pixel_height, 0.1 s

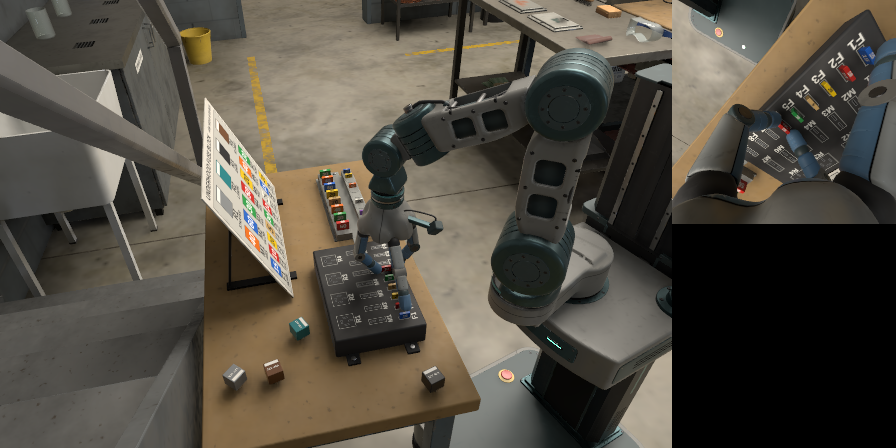R 68 680 726, 0 100 0, -98 0 -19, 18, tips 0 -18 157, 127 0 135, 0 19 156, -125 0 137. Base. Camera 745, -3 62 79, 100 5 0

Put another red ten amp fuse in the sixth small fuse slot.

R385264066500500500502t500498500i500500501m500501500r500500499
